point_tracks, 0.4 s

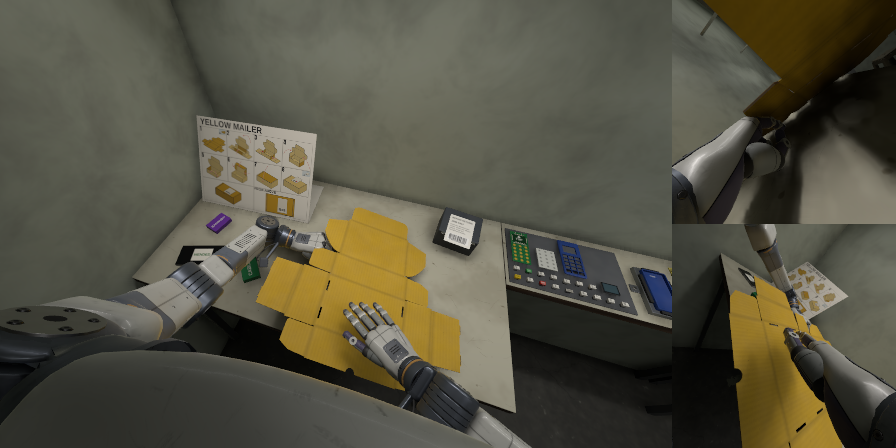R 81 290 605, -13 44 89, -52 -80 31, 28, tips 55 104 74, 27 144 97, 4 151 105, -17 139 104, -40 122 86. L -19 121 827, 60 59 54, -77 24 59, 0, tips 32 -78 94, 29 -110 121, 5 -40 64, -10 -38 58, -22 -38 54. Head 18 52. Camera 1586, 0 -61 -79
0: (385.3, 347.1, 0.498)
1: (375.6, 357.6, 0.598)
2: (364.0, 337.9, 0.613)
3: (0.055, 0.104, 0.074)
4: (0.027, 0.144, 0.097)
5: (0.004, 0.151, 0.105)
6: (-0.017, 0.139, 0.104)
7: (-0.040, 0.122, 0.086)
10: (303.9, 240.3, 0.761)
11: (326.6, 261.7, 0.832)
12: (331.4, 260.7, 0.821)
13: (0.032, -0.078, 0.094)
14: (0.029, -0.110, 0.121)
15: (0.005, -0.040, 0.064)
16: (-0.010, -0.038, 0.058)
17: (-0.022, -0.038, 0.054)
head: (0.315, 0.909)

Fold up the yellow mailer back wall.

0: (372.1, 340.1, 0.525)
1: (365.1, 351.6, 0.624)
2: (353.7, 332.4, 0.640)
3: (0.056, 0.103, 0.075)
4: (0.027, 0.143, 0.097)
5: (0.004, 0.153, 0.103)
6: (-0.018, 0.144, 0.098)
7: (-0.040, 0.123, 0.086)
10: (303.9, 240.4, 0.761)
11: (326.7, 261.8, 0.832)
12: (331.4, 260.8, 0.820)
13: (0.032, -0.078, 0.095)
14: (0.029, -0.110, 0.122)
